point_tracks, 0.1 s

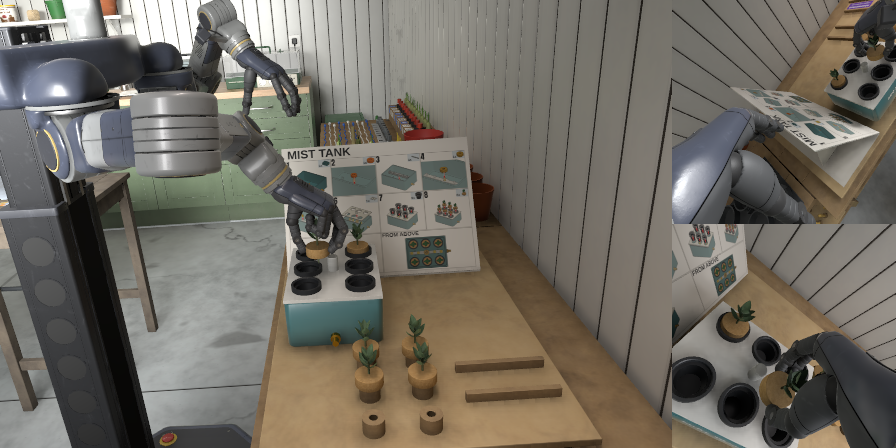R -35 38 973, 6 93 37, 100 -6 -2, 37, tips 15 22 124, 24 74 125, 7 73 125, -10 43 56, -22 41 51. L -154 -256 1220, 6 93 37, -91 -9 40, 96, tips 15 12 123, 21 -106 124, 4 -106 125, -13 -107 122, -28 -104 102. Base. Camera 560, -6 -93 -37
0: (310.5, 180.5, 0.929)
1: (300.0, 245.1, 0.973)
2: (331.5, 243.2, 0.972)
3: (0.015, 0.022, 0.124)
4: (0.024, 0.074, 0.125)
5: (0.007, 0.073, 0.125)
6: (-0.010, 0.043, 0.056)
7: (-0.022, 0.041, 0.051)
10: (260.9, 54.6, 1.176)
11: (245.2, 109.6, 1.243)
12: (289.5, 110.2, 1.197)
13: (0.015, 0.012, 0.123)
14: (0.021, -0.106, 0.124)
15: (0.004, -0.106, 0.125)
16: (-0.013, -0.107, 0.122)
17: (-0.028, -0.104, 0.102)
base: (0.000, 0.000, 0.000)

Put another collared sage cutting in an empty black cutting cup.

0: (304.6, 171.6, 0.974)
1: (298.5, 233.4, 1.019)
2: (320.9, 232.1, 1.018)
3: (0.016, 0.031, 0.122)
4: (0.023, 0.069, 0.124)
5: (0.006, 0.069, 0.124)
7: (-0.021, 0.041, 0.052)
10: (261.0, 54.5, 1.177)
11: (245.2, 109.5, 1.243)
12: (289.5, 110.1, 1.197)
